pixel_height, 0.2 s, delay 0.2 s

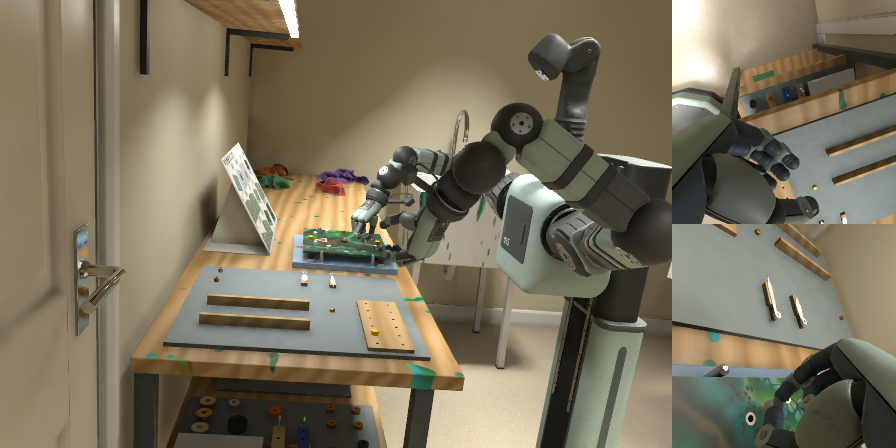R 116 425 1526, 0 100 -1, -69 -1 -72, 2, tips 14 28 91, 15 47 92, 6 38 53, -9 36 47. L 101 232 874, -61 24 76, -15 -97 19, 25, tips 12 -21 105, 18 -58 106, 4 -58 106, -10 -58 102. Base. Camera 500, 2 24 97, 100 -9 0

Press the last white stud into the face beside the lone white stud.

R362243068501500500498t501506497i501493496m500500500r500500500 L385236268500500500501t500500500i500500500m500500500 B500500500
